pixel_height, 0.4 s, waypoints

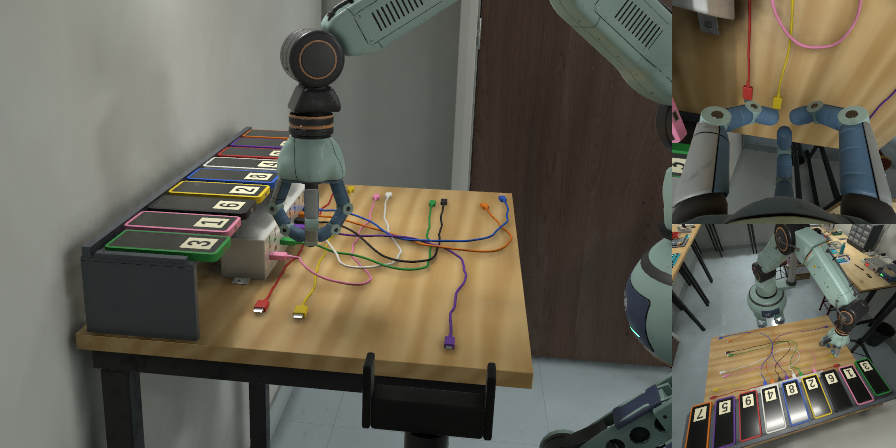R -32 380 1088, -1 100 -4, 89 -1 -45, 15, tips 0 -15 133, 14 8 133, -13 8 133. Base. Camera 474, 0 31 95, 100 -1 0

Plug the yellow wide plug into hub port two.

R306249088499471501499t500499500i500501500m500500500 B500500500
